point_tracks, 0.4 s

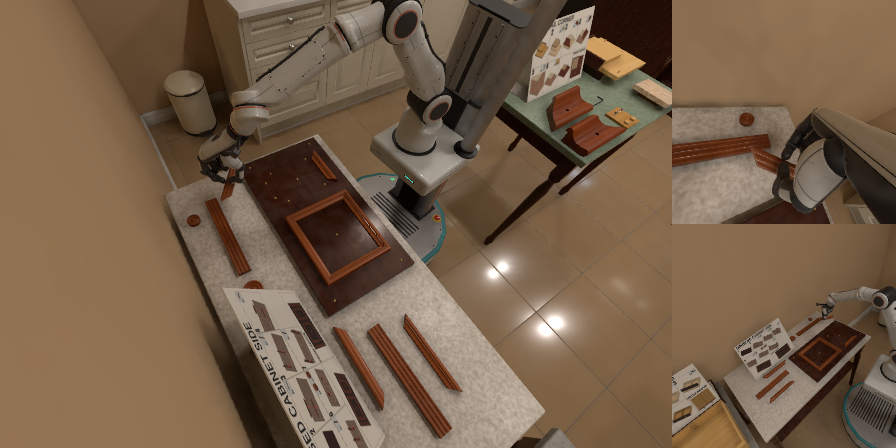R -342 -132 986, 3 62 78, -99 -11 12, 0, tips 24 53 155, 26 81 157, 9 64 89, -15 61 80, -31 60 72. Base. Camera 873, 7 -51 -86
0: (214.8, 151.4, 0.891)
1: (230.3, 181.9, 0.984)
2: (224.3, 181.3, 0.987)
3: (0.024, 0.053, 0.155)
4: (0.026, 0.081, 0.157)
5: (0.009, 0.064, 0.089)
6: (-0.015, 0.061, 0.080)
7: (-0.031, 0.060, 0.072)
base: (0.000, 0.000, 0.000)

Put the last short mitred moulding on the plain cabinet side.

0: (236.2, 155.1, 0.891)
1: (252.1, 183.2, 0.989)
2: (245.9, 184.6, 0.987)
3: (0.025, 0.062, 0.150)
4: (0.027, 0.073, 0.152)
6: (-0.015, 0.061, 0.079)
7: (-0.031, 0.059, 0.072)
